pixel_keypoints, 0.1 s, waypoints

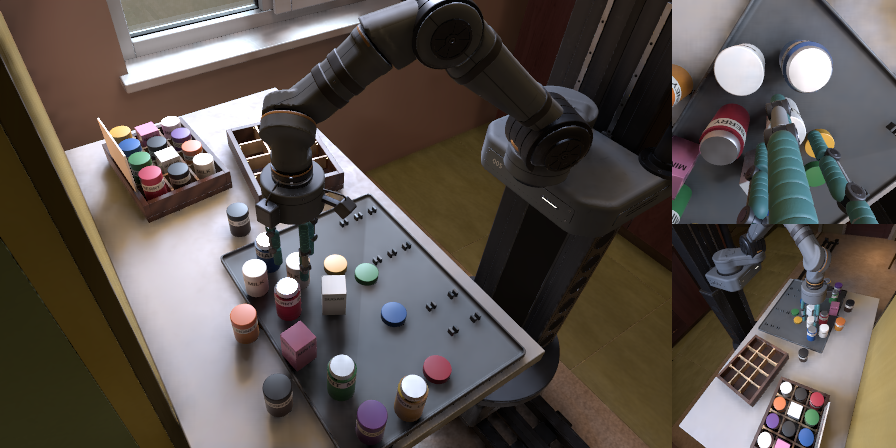R -70 64 928, -1 70 71, -39 -66 64, 55. Camera 779, 2 -70 -72

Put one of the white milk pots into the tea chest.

R458487510468579509454537508
